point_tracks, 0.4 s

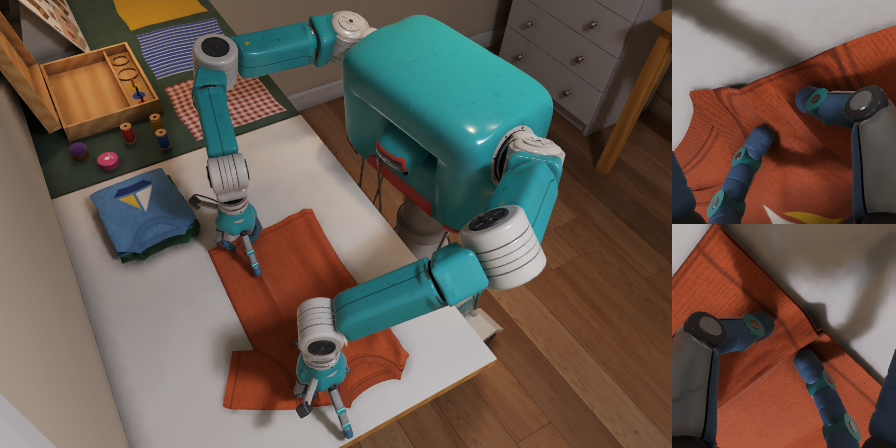R -205 43 1235, -1 64 77, 88 -36 32, 23, tips 0 -18 123, 96 0 109, 0 19 123, -92 0 112. L -24 293 1023, 0 65 76, -88 36 -31, 25, tips 0 19 123, 96 0 108, 0 -19 123, -96 0 109. Base. Camera 982, 0 -65 -76
0: (233.0, 205.7, 1.144)
1: (230.5, 246.6, 1.229)
2: (249.0, 239.2, 1.242)
3: (0.000, -0.018, 0.123)
4: (0.096, 0.000, 0.109)
5: (0.000, 0.019, 0.123)
6: (-0.092, 0.000, 0.112)
10: (320.2, 355.6, 0.931)
11: (310.1, 393.2, 1.016)
12: (332.4, 382.0, 1.030)
13: (0.000, 0.019, 0.123)
14: (0.096, 0.000, 0.108)
15: (0.000, -0.019, 0.123)
16: (-0.096, 0.000, 0.109)
base: (0.000, 0.000, 0.000)

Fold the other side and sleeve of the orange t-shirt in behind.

0: (233.0, 206.4, 1.145)
1: (233.1, 246.0, 1.232)
2: (246.4, 240.7, 1.242)
3: (0.000, -0.010, 0.123)
5: (0.000, 0.013, 0.123)
6: (-0.096, 0.000, 0.108)
10: (320.3, 356.4, 0.933)
11: (313.3, 392.2, 1.019)
12: (329.6, 384.1, 1.029)
13: (0.000, 0.013, 0.123)
15: (0.000, -0.012, 0.123)
16: (-0.096, 0.000, 0.108)
